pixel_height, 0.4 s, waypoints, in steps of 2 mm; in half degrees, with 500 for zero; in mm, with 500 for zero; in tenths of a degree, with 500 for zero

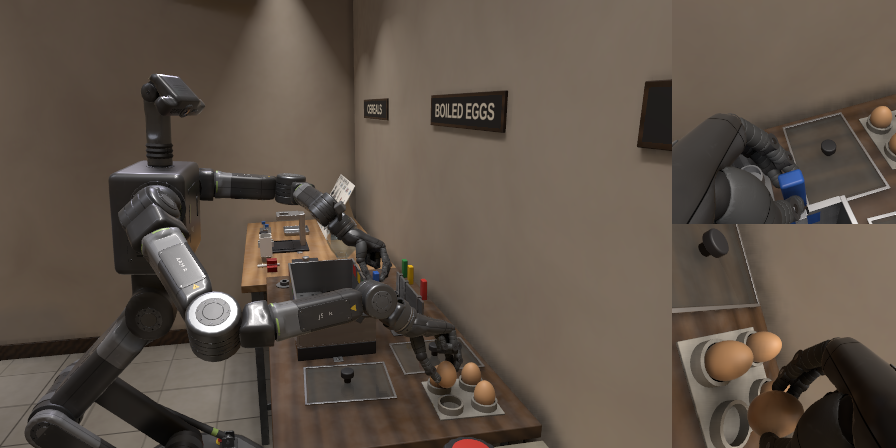R 211 535 878, 36 88 -31, 78 -10 62, 34, tips 15 22 124, 24 72 125, 7 71 125, -10 42 56, -22 42 51. L 91 432 1153, 11 88 -47, -98 1 -21, 13, tips 15 -33 125, 24 -61 126, 6 -62 125, -10 -43 56, -22 -42 51. Base. Camera 1368, -1 24 97, 100 2 0

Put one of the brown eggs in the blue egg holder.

R412332442500488501485t501511498i499493499m500496499r500500500l500500500 L376254494500500500507t500506500i500496500m500496500r500502505l500502505 B500500500
